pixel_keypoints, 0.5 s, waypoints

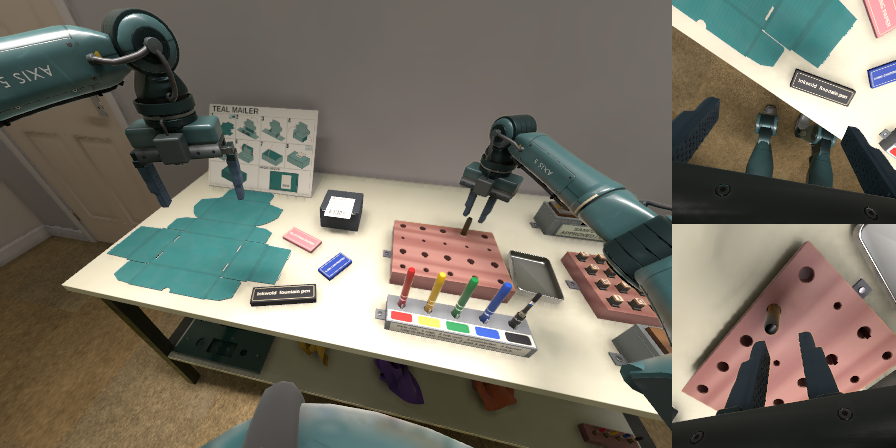R 353 -25 633, 0 77 63, 68 46 -56, 28. L -226 -49 423, 0 77 64, 98 -12 14, 110. Base. Camera 512, 0 -77 -64

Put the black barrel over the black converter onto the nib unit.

R647441565622493553639503562 L338347500 B500500500
